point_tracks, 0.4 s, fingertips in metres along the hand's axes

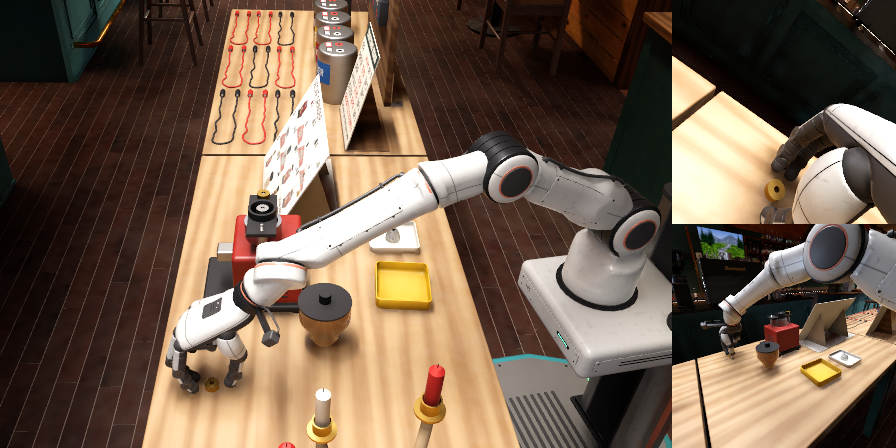R -235 288 1233, -5 80 60, -100 -1 -7, 44, tips 21 30 176, 34 95 178, 9 96 178, -14 58 90, -31 57 80. Base. Camera 1780, 4 -80 -60
0: (203.8, 332.8, 1.161)
1: (225.9, 377.9, 1.235)
2: (191.0, 378.3, 1.231)
3 thumb: (0.021, 0.030, 0.176)
4 index: (0.034, 0.095, 0.178)
5 middle: (0.009, 0.096, 0.178)
6 ring: (-0.014, 0.058, 0.090)
7 little: (-0.031, 0.057, 0.080)
base: (0.000, 0.000, 0.000)

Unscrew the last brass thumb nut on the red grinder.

0: (207.8, 294.0, 1.148)
1: (228.2, 342.0, 1.222)
2: (196.0, 342.2, 1.218)
3 thumb: (0.021, 0.036, 0.176)
6 ring: (-0.014, 0.057, 0.093)
7 little: (-0.030, 0.057, 0.084)
